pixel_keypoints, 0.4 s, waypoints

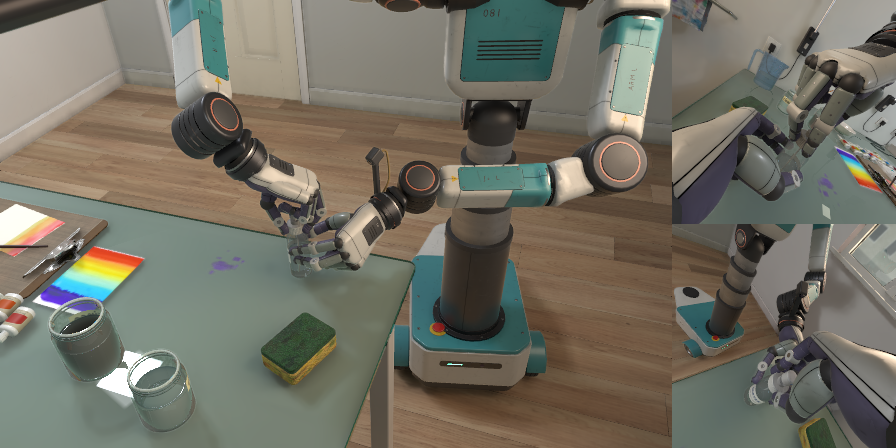R -61 0 892, 5 79 61, 99 -13 9, 17, tips 11 28 121, 29 58 122, 6 60 122, -8 28 65, -17 31 57. L -56 39 916, -92 25 31, 11 -60 79, 29, tips 16 -21 122, 24 -65 123, 6 -65 123, -8 -29 64, -17 -31 57. Camera 637, -5 -80 -60

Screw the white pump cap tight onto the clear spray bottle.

R453402500454496507466503491t513541477i490477490m499479489r500500498l500500501 L533508501467525494463545507t503461484i497520494m499519492r500500498l501500501
